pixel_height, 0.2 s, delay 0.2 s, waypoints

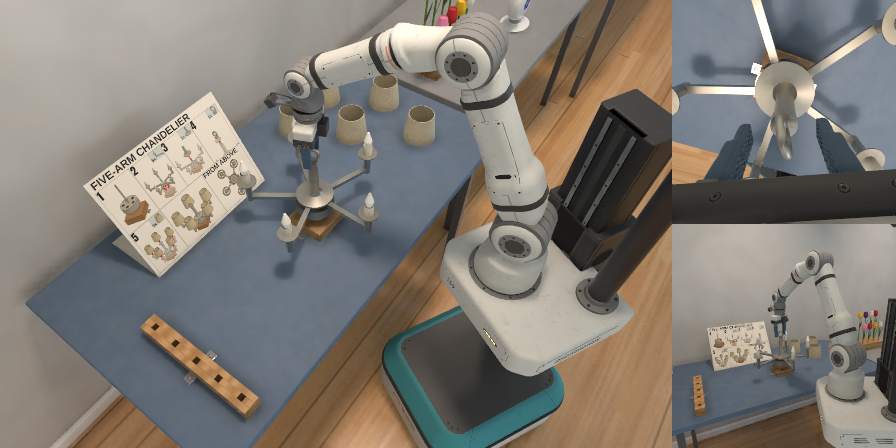R -78 895 902, 0 100 0, 23 0 97, 60. Base. Camera 1157, -2 79 61, 100 2 0

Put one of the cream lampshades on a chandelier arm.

R309135305499500500540 B500500500
